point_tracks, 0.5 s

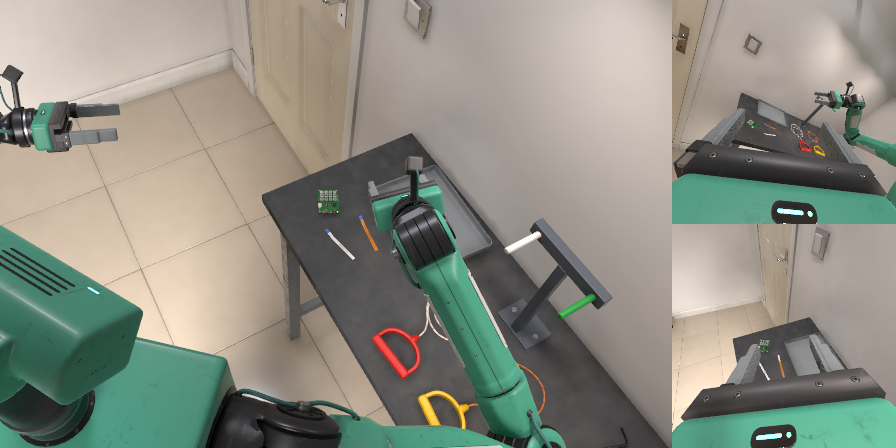R 105 -73 1023, -11 -46 88, 97 -26 -1, 72. L -402 -183 1028, 96 -11 25, 27 52 -81, 110. Camera 1159, 5 -54 -84
0: (409.5, 211.7, 0.917)
1: (369.2, 188.6, 1.024)
2: (419.2, 175.3, 1.023)
10: (37.1, 125.4, 0.998)
11: (108.5, 135.0, 0.975)
12: (111.9, 107.8, 1.080)

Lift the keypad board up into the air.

0: (368.6, 194.6, 1.016)
1: (337.6, 182.0, 1.128)
2: (383.9, 175.2, 1.131)
10: (36.5, 125.3, 0.998)
11: (107.9, 134.9, 0.975)
12: (111.4, 107.7, 1.081)
